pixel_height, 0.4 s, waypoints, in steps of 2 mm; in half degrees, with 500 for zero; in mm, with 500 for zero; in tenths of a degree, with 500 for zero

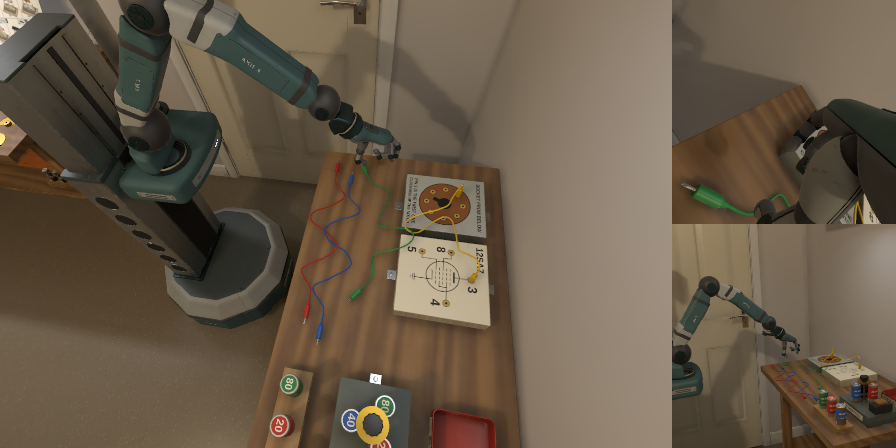R 76 695 613, 9 99 -13, 99 -8 7, 39, tips 15 10 114, 15 83 115, 6 43 74. Base. Camera 1556, -5 85 52, 100 5 0

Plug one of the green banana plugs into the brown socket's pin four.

R362164416511511506500t500499499i500500500m501500501 B500500500
